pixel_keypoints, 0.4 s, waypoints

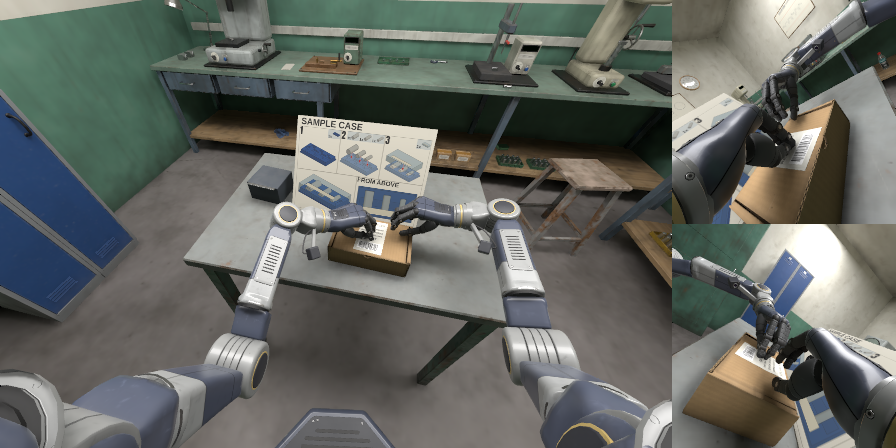R 172 12 673, -65 42 64, -72 -60 -34, 20, tips 14 28 124, 24 63 125, 6 63 125, -10 40 66, -22 39 60. L 90 31 683, 56 45 70, -79 55 28, 0, tips 15 -48 121, 24 -48 125, 6 -50 125, -10 -41 63, -21 -40 57. Base. Camera 593, 0 -69 -73

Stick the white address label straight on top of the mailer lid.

R604484502567517499560507503t500502500i501500500m500500499r500500500l501500500 L509487505528520504534515504t500502501i498504499m500503499r500500500l500500500 B500500500
